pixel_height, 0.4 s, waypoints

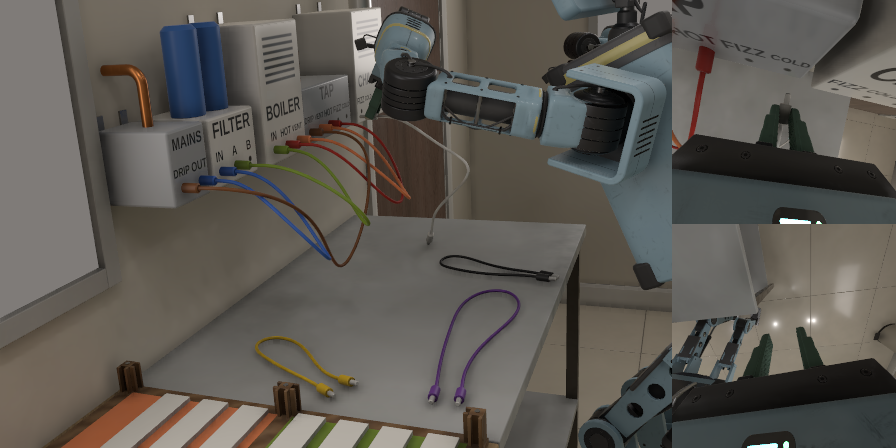R 605 384 2050, 0 100 -1, 28 1 96, 35. L 64 268 1817, -42 89 18, 39 -1 92, 15. Base. Camera 613, -2 28 96, 100 7 0

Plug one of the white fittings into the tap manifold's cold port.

R580127230500500500500 L370111345500501501485 B500500500
